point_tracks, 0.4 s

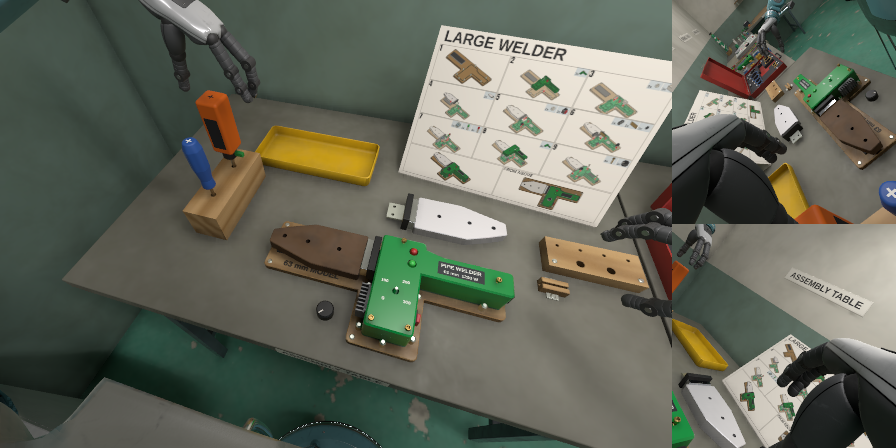R 357 53 367, -29 8 95, -22 -97 1, 68, tips 16 5 125, 23 88 125, 6 89 125. L -189 -215 471, 2 59 81, -97 -19 16, 96, tips 15 10 124, 24 -103 125, 7 -104 125. Base. Head 16 53. Camera 1264, 0 -60 -80
0: (800.2, 275.2, 0.252)
1: (635.1, 301.6, 0.366)
2: (618.1, 231.2, 0.367)
3: (0.016, 0.005, 0.125)
4: (0.023, 0.088, 0.125)
5: (0.006, 0.089, 0.125)
10: (181.3, -5.5, 0.374)
11: (182.1, 82.4, 0.481)
12: (248.8, 90.6, 0.462)
13: (0.015, 0.010, 0.124)
14: (0.024, -0.103, 0.125)
15: (0.007, -0.104, 0.125)
base: (0.000, 0.000, 0.000)
head: (0.280, 0.932)

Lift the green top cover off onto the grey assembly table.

0: (738.9, 251.4, 0.267)
1: (604.5, 292.9, 0.376)
2: (585.5, 223.8, 0.387)
10: (192.7, -5.3, 0.360)
11: (191.0, 85.3, 0.466)
12: (260.2, 93.8, 0.447)
14: (0.024, -0.103, 0.126)
15: (0.006, -0.104, 0.125)
head: (0.282, 0.930)
